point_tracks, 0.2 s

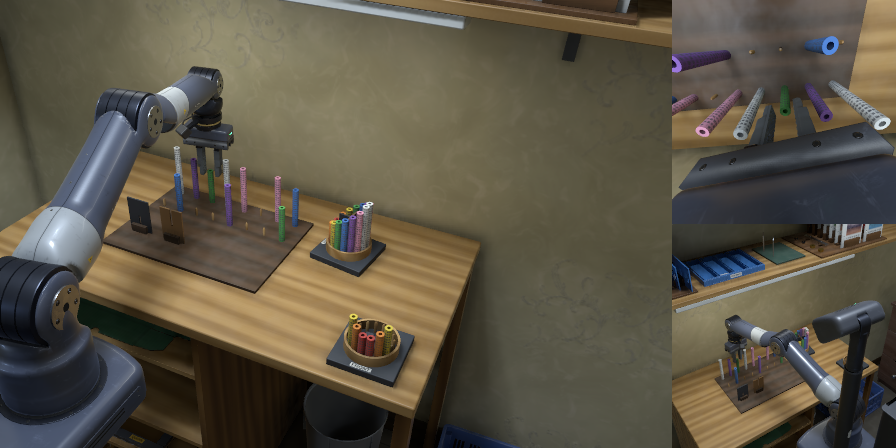R -309 -133 1497, -5 83 56, -98 -16 14, 28. Base. Camera 831, 5 -83 -55
0: (206.6, 124.3, 1.431)
1: (219.0, 170.5, 1.494)
2: (200.6, 167.7, 1.501)
base: (0.000, 0.000, 0.000)

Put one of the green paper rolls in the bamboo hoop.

0: (206.4, 124.2, 1.431)
1: (215.7, 170.0, 1.495)
2: (203.4, 168.1, 1.500)
